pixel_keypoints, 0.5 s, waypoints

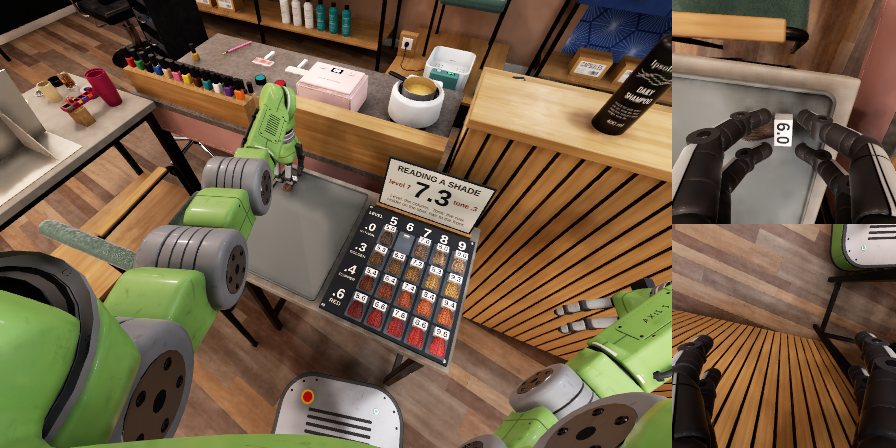R 554 215 606, 0 55 83, -98 -15 10, 126, tips 18 -74 147, 18 74 147, -18 74 147, -18 -74 147. L -140 -151 906, 0 55 83, 33 -79 52, 23, tips 19 19 147, 18 -19 147, -18 -19 146, -18 19 146. Base. Head 10 56. Camera 700, 0 -55 -83

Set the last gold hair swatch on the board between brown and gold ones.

R813625500 L449384505457422505452436505i500500500m500500500r500499500 B500500500
